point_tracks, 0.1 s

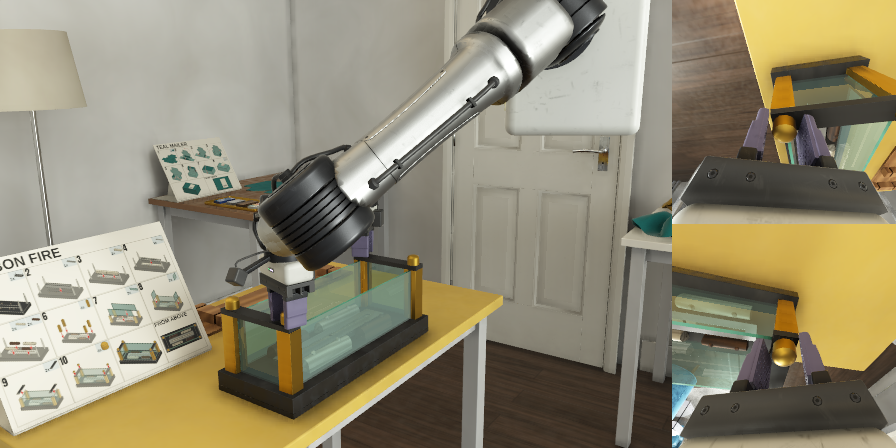R 61 58 1462, 3 97 23, 27 -22 94, 37. L -81 155 1066, 3 97 23, -56 -17 81, 37. Base. Camera 1369, -3 -97 -23
0: (360.7, 196.9, 1.435)
1: (358.7, 251.2, 1.435)
2: (364.4, 244.7, 1.489)
10: (283.8, 246.2, 1.038)
11: (279.1, 310.0, 1.089)
12: (295.8, 319.8, 1.043)
base: (0.000, 0.000, 0.000)

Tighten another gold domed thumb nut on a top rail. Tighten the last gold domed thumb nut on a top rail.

0: (360.2, 196.9, 1.435)
1: (361.5, 249.0, 1.453)
2: (360.9, 246.7, 1.472)
10: (283.9, 246.2, 1.038)
11: (282.4, 313.5, 1.072)
12: (291.2, 316.1, 1.060)
